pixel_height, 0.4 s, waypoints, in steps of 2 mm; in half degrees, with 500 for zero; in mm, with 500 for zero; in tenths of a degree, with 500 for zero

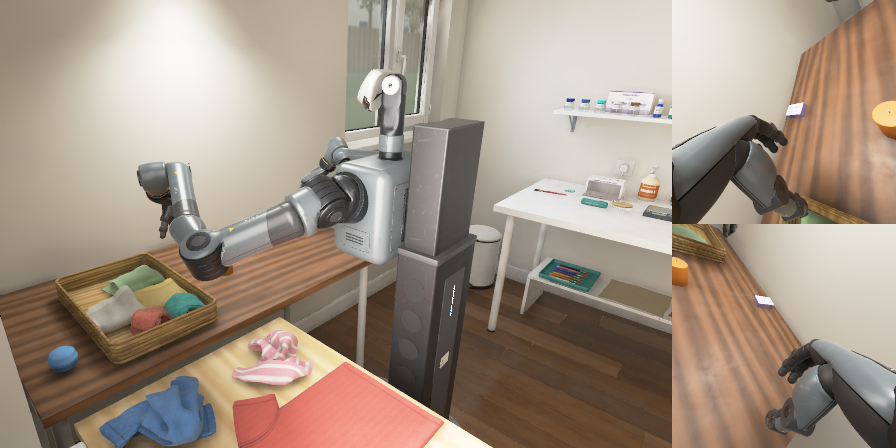R -79 492 1531, 7 100 -2, -96 7 28, 50, tips 17 14 124, 27 80 125, 6 80 125, -16 80 121. L -508 484 1204, -21 98 2, -2 2 -100, 77, tips 17 0 124, 28 -94 125, 6 -94 124, -17 -94 121. Base. Camera 1378, 1 36 93, 100 -2 0

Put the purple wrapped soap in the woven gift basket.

R312199443500500500501t500500500i500500500m500500500r500499500 L191220435504553514499t499500500i500501500m500501500r500501500 B500500500
